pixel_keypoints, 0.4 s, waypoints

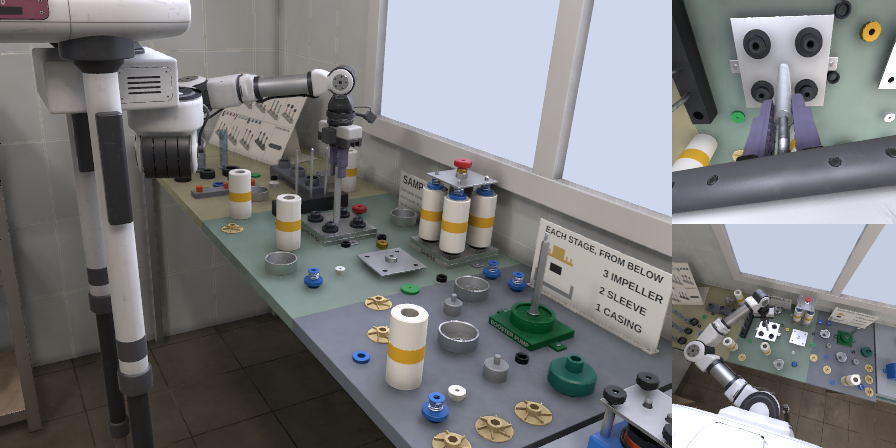R 5 -130 1507, -4 93 36, 65 30 -70, 18. Base. Camera 588, 4 -93 -36

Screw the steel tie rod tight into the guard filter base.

R503348501499416506503423495 B500500500
